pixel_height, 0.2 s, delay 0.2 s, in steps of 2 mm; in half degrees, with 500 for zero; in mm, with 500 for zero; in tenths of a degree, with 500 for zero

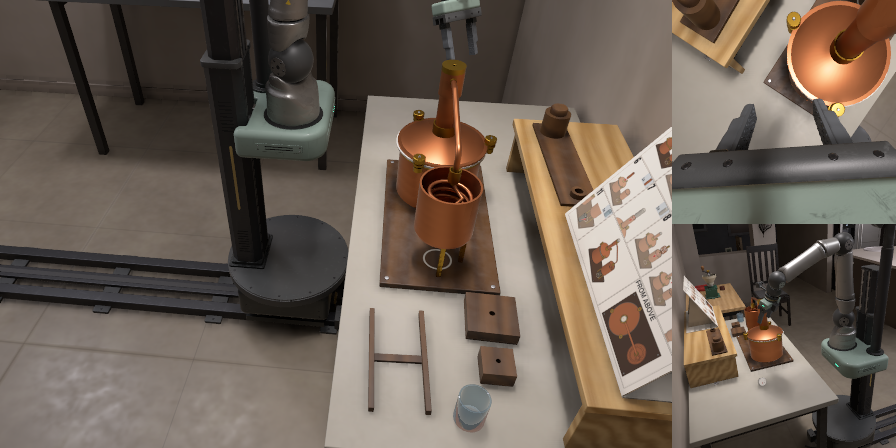R 308 580 1272, 21 89 -40, -85 -4 -53, 62. Base. Camera 1596, 1 67 75, 100 -1 0

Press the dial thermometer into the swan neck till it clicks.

R462072465483518493500 B500500500
